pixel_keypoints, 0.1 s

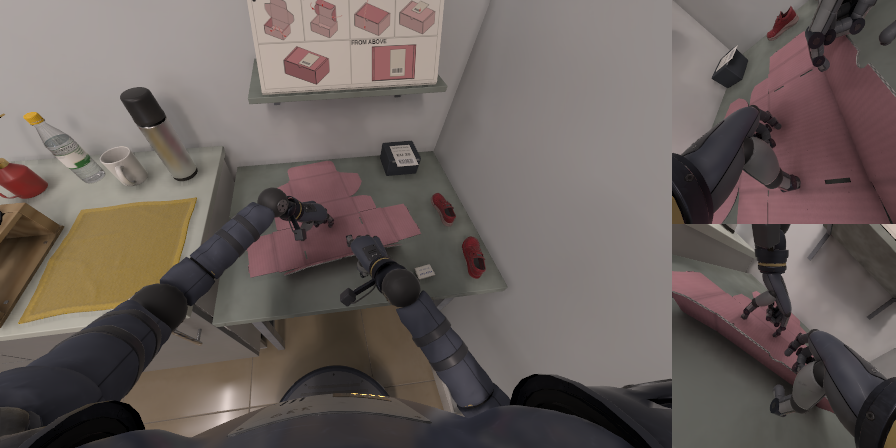R 52 92 696, -12 30 95, -35 -91 24, 34, tips 15 15 109, 15 85 121, 6 44 74, -10 40 66, -21 39 60. L -58 26 794, -1 57 82, -85 43 -31, 57, tips 9 2 123, 11 -96 124, 6 -43 73, -10 -40 65, -21 -39 59. Base. Head -3 54. Camera 671, 0 -59 -81

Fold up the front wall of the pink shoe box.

R527534505520559506514535503t501501498i500497494m500500500r500500501l501500500 L478486521472527520489514513t506496501i504504501m500500500r500500500l500500500 B500500500 E499500
